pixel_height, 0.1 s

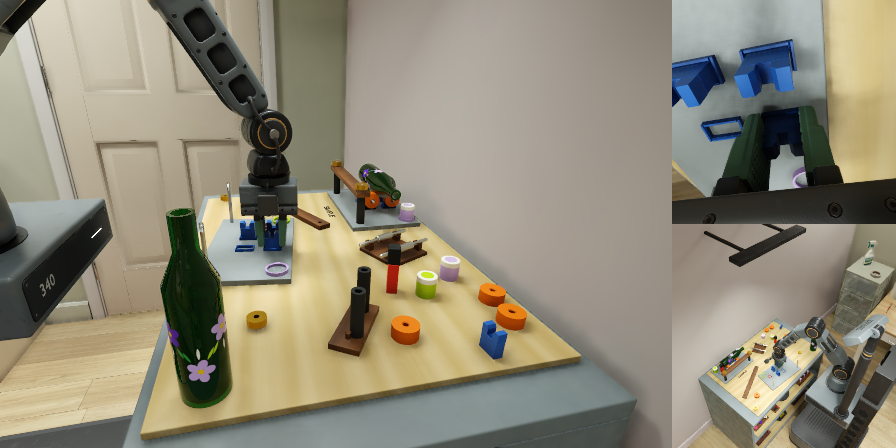R -112 271 615, 0 100 0, 100 0 9, 26. Base. Camera 317, 0 37 93, 100 -1 0

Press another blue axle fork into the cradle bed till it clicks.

R271236046500500500510 B500500500
